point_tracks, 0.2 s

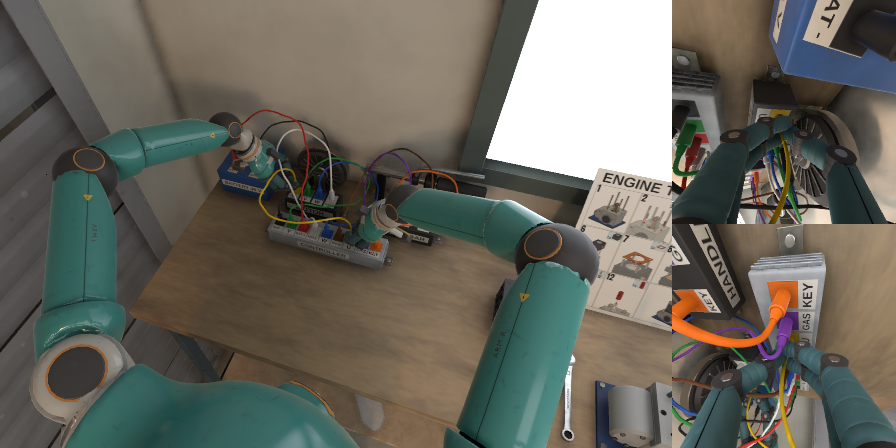R 43 20 1008, -35 24 91, -38 85 -37, 0, tips 0 -5 144, 12 -1 143, -12 8 147. L -111 -107 1105, 52 39 76, 7 -91 41, 0, tips 0 6 145, 12 0 144, -12 -9 147. Base. Camera 1685, -2 -61 -79
0: (376.7, 218.8, 0.899)
1: (355.5, 228.0, 1.012)
2: (352.3, 235.5, 1.005)
3: (0.000, -0.005, 0.144)
4: (0.012, -0.001, 0.143)
5: (-0.012, 0.008, 0.147)
10: (259.3, 156.0, 1.013)
11: (290.8, 176.8, 1.109)
12: (290.0, 183.7, 1.101)
13: (0.000, 0.006, 0.145)
14: (0.012, 0.000, 0.144)
15: (-0.012, -0.009, 0.147)
base: (0.000, 0.000, 0.000)

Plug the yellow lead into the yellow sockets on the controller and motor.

0: (377.1, 220.0, 0.904)
1: (356.8, 230.2, 1.017)
2: (353.7, 237.7, 1.009)
3: (0.000, 0.001, 0.139)
4: (0.012, 0.001, 0.142)
5: (-0.012, -0.001, 0.142)
10: (259.9, 157.3, 1.018)
11: (290.4, 178.8, 1.115)
12: (289.4, 185.7, 1.106)
13: (0.000, 0.001, 0.141)
14: (0.012, -0.002, 0.144)
15: (-0.012, -0.002, 0.144)
